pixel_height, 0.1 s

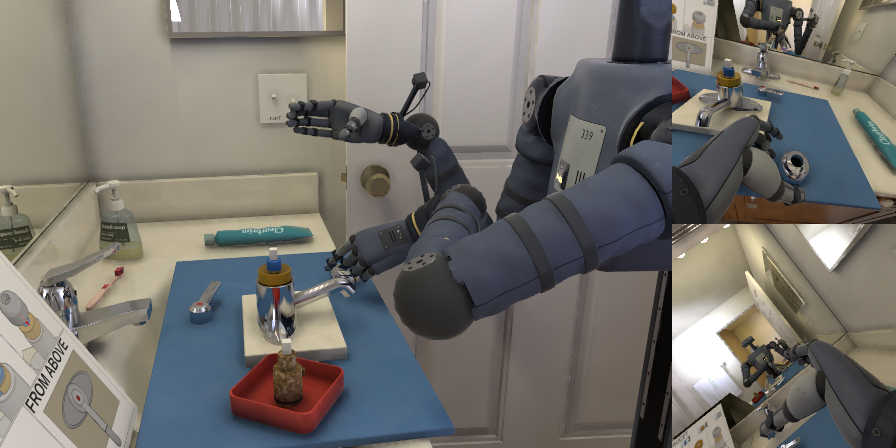R -32 163 1097, -60 5 -80, -77 -30 56, 96, tips 15 -12 123, 21 106 124, 4 106 125, -13 107 122, -28 104 102. L 28 391 1005, -36 67 65, 87 0 49, 56, tips 15 2 124, 15 -94 125, 6 -44 74, -10 -40 66, -22 -39 59. Base. Camera 453, 0 31 95, 100 1 0

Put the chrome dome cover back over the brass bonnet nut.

R318121290 L349266046500500500493t500496500i500505500m500500499r500500500l500500500 B500500500
